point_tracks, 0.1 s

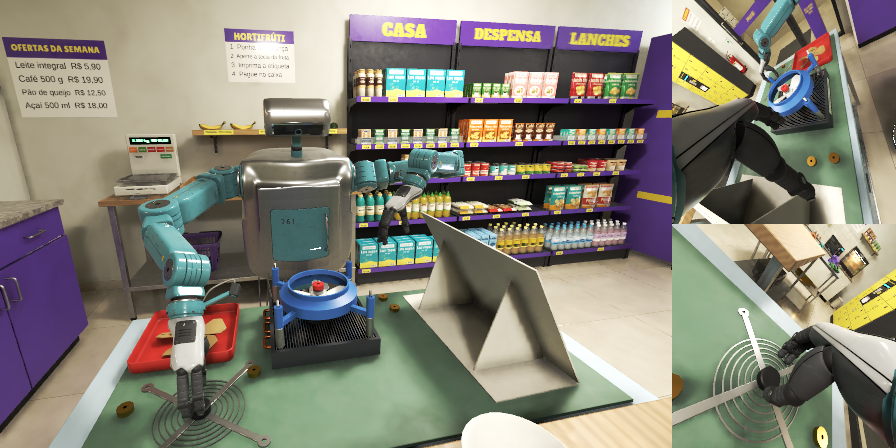R -245 303 604, 1 96 28, 20 27 -94, 50, tips 15 14 124, 24 80 125, 6 79 125. L 165 28 947, 1 96 28, 69 -21 70, 96, tips 15 12 123, 24 -106 124, 6 -106 126. Base. Camera 1291, -1 -96 -28
0: (188.3, 334.9, 0.570)
1: (200.7, 379.3, 0.637)
2: (193.6, 408.9, 0.571)
3: (0.015, 0.014, 0.124)
4: (0.024, 0.080, 0.125)
5: (0.006, 0.079, 0.125)
10: (396.0, 190.8, 0.914)
11: (405.3, 228.6, 0.988)
12: (381.9, 238.1, 0.907)
13: (0.015, 0.012, 0.123)
14: (0.024, -0.106, 0.124)
15: (0.006, -0.106, 0.126)
base: (0.000, 0.000, 0.000)

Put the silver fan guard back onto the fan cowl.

0: (189.0, 334.7, 0.570)
1: (200.8, 379.1, 0.637)
2: (193.7, 408.8, 0.570)
5: (0.006, 0.080, 0.125)
14: (0.024, -0.106, 0.125)
15: (0.006, -0.107, 0.126)
